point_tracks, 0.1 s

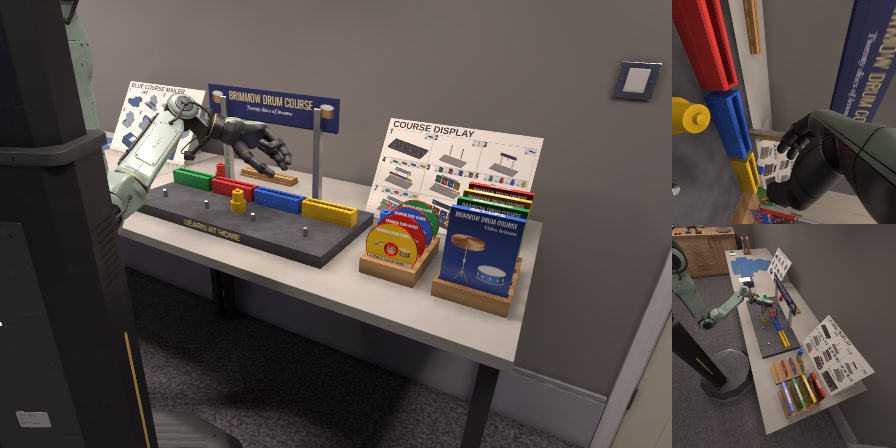R -154 -148 1098, 73 68 -3, 45 -44 78, 49, tips 20 22 149, 31 89 150, 8 90 150, -14 48 79. Base. Camera 485, 4 -91 -41
0: (242.2, 134.6, 1.102)
1: (268.2, 170.4, 1.071)
2: (282.9, 161.4, 1.125)
3: (0.020, 0.022, 0.149)
4: (0.031, 0.089, 0.150)
5: (0.008, 0.090, 0.150)
6: (-0.014, 0.048, 0.079)
base: (0.000, 0.000, 0.000)

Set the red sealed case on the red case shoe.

0: (258.2, 132.1, 1.075)
1: (284.7, 169.2, 1.044)
2: (299.0, 160.5, 1.098)
5: (0.008, 0.090, 0.149)
